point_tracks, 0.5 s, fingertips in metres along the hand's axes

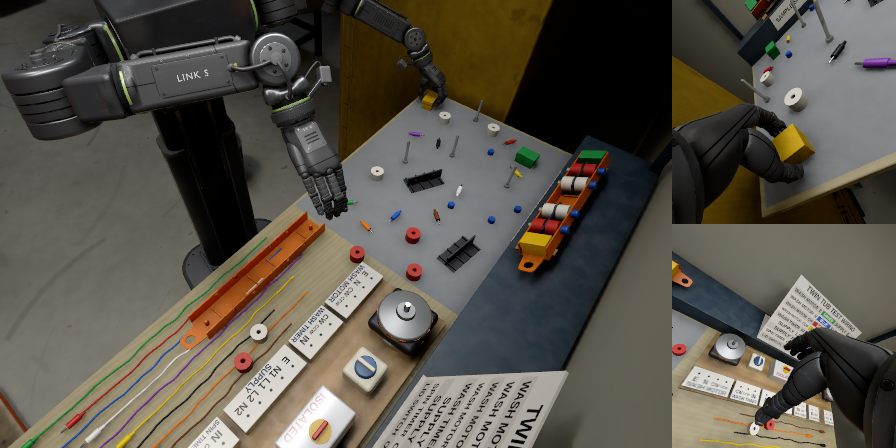R -20 -57 683, -1 61 79, 57 65 -50, 81, tips 13 -10 103, 18 89 104, 3 90 105, -11 90 102, -24 88 86. L 306 -407 1406, -1 61 79, -85 -43 31, 42, tips 13 -12 105, 20 -67 106, 5 -66 105, -8 -34 56, -18 -33 50. Base. Camera 1748, 1 -61 -79
0: (321.0, 127.8, 0.588)
1: (305.2, 168.4, 0.708)
2: (340.6, 207.3, 0.658)
3 thumb: (0.013, -0.010, 0.103)
4 index: (0.018, 0.089, 0.104)
5 middle: (0.003, 0.090, 0.105)
6 ring: (-0.011, 0.090, 0.102)
7 little: (-0.024, 0.088, 0.086)
10: (436.0, 65.4, 1.311)
11: (420.1, 95.3, 1.416)
12: (437.6, 101.7, 1.396)
13 thumb: (0.013, -0.012, 0.105)
14 index: (0.020, -0.067, 0.106)
15 middle: (0.005, -0.066, 0.105)
16 ring: (-0.008, -0.034, 0.056)
17 little: (-0.018, -0.033, 0.050)
base: (0.000, 0.000, 0.000)

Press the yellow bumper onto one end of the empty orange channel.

0: (320.9, 127.6, 0.588)
1: (305.1, 168.3, 0.708)
2: (340.5, 207.1, 0.658)
10: (435.8, 65.8, 1.312)
11: (423.2, 96.8, 1.413)
12: (434.0, 100.8, 1.401)
13 thumb: (0.013, -0.014, 0.105)
14 index: (0.020, -0.057, 0.106)
15 middle: (0.005, -0.061, 0.105)
16 ring: (-0.009, -0.034, 0.056)
17 little: (-0.017, -0.033, 0.050)
